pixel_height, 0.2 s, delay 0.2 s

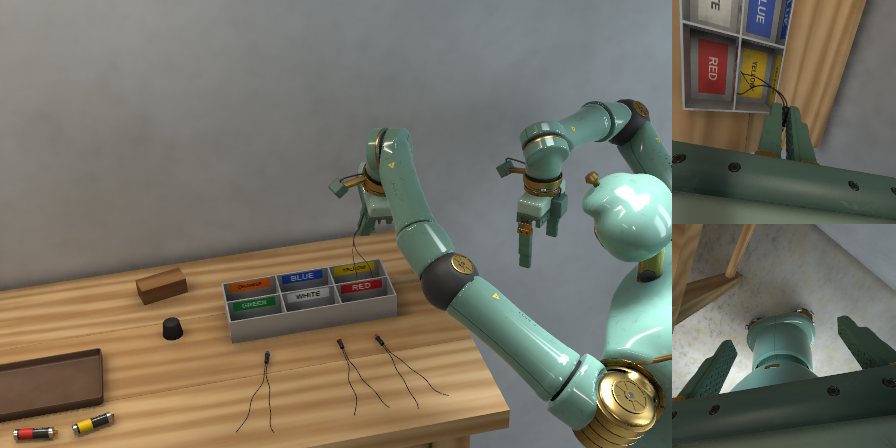R 322 1067 1638, 0 100 0, 55 0 84, 110. L -1 1030 1672, -23 92 31, -16 -35 92, 7. Camera 1174, -3 52 85, 100 5 0

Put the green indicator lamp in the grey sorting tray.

R538244106 L368254081479499487493
